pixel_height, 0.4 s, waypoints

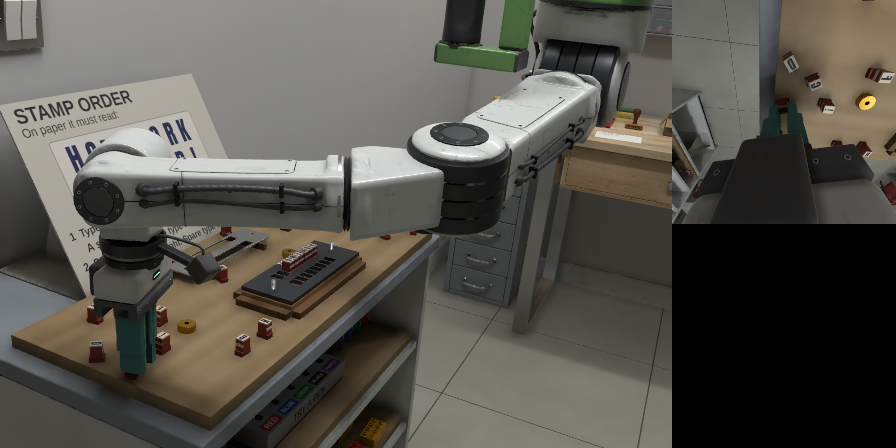R -198 441 695, 0 100 0, 18 0 98, 14. Base. Camera 487, 2 35 93, 100 -7 0

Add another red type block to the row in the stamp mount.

R136347058500500500486 B500500500
